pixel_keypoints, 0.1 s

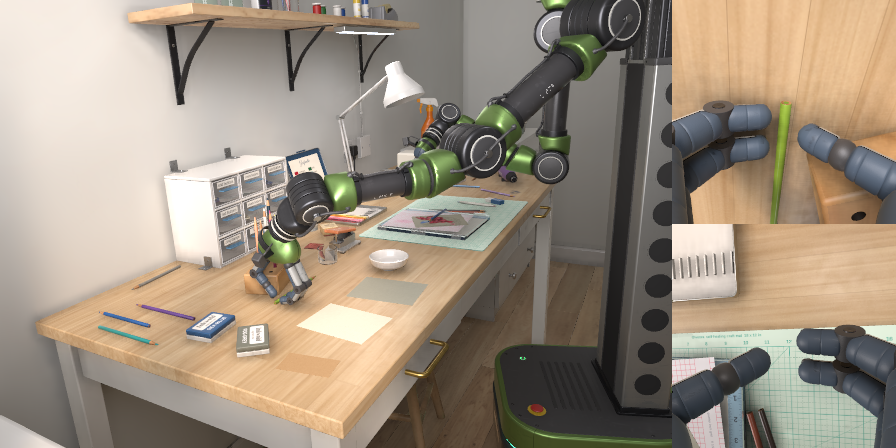R 236 -129 1699, -36 87 33, 48 -14 87, 17, tips 0 -17 129, 12 16 131, -12 16 131. L -113 152 1079, -2 94 33, -87 -18 47, 17, tips 0 18 129, 12 -16 131, -12 -16 131. Base. Camera 1188, -6 -96 -28

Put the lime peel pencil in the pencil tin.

R588387500572439502574438498t500500500i500500500m500500500 L443530501437610499450615502t500500501i500500500m500500500 B500500500
